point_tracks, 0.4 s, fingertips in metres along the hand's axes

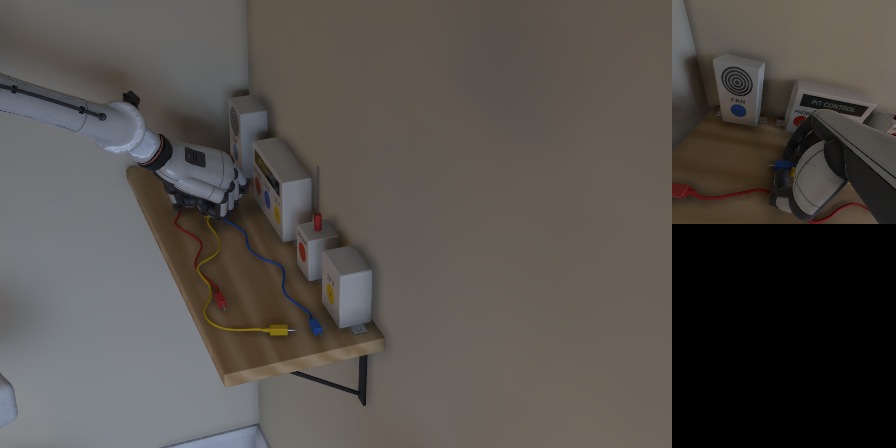R -235 -32 2072, -3 60 80, 99 -7 9, 12, tips 24 43 154, 25 91 156, 9 62 105, -14 57 94, -30 55 85. Base. Camera 1050, 1 -85 -52
0: (203.6, 164.3, 1.975)
1: (199.2, 206.2, 2.070)
2: (216.4, 205.1, 2.073)
3 thumb: (0.024, 0.043, 0.154)
4 index: (0.025, 0.091, 0.156)
5 middle: (0.009, 0.062, 0.105)
6 ring: (-0.014, 0.057, 0.094)
7 little: (-0.030, 0.055, 0.085)
base: (0.000, 0.000, 0.000)

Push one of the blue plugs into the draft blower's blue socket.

0: (203.8, 165.1, 1.976)
1: (201.1, 206.9, 2.071)
2: (214.9, 206.0, 2.073)
3 thumb: (0.024, 0.047, 0.154)
4 index: (0.025, 0.086, 0.156)
6 ring: (-0.015, 0.057, 0.094)
7 little: (-0.029, 0.055, 0.085)
